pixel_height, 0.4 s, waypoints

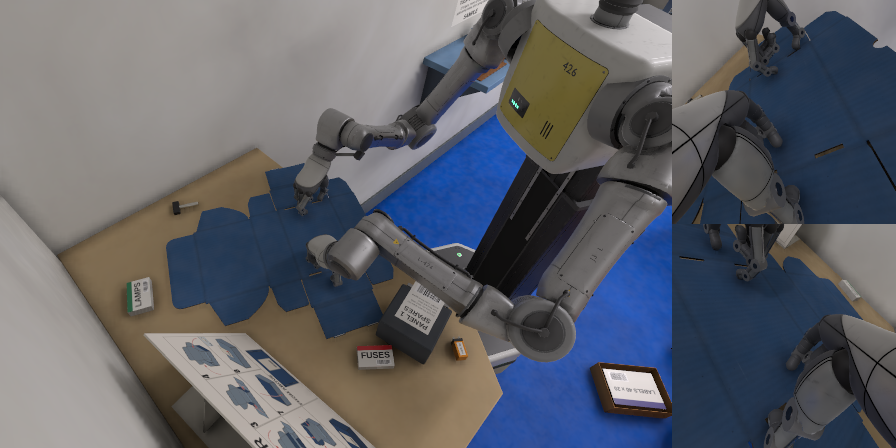R -33 807 734, -1 100 0, -61 -1 -79, 32, tips 14 17 123, 16 84 124, 7 47 80, -11 43 71. L 10 807 527, -1 100 1, 53 1 -85, 32, tips 14 -17 122, 16 -82 124, 7 -47 80, -11 -44 71. Base. Camera 814, 3 77 64, 100 -4 0

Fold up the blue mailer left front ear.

R313202024501501498492t501507500i500501501m500500500 L326264023499501499496t500495500i500502500m500500499r500500499 B500500500
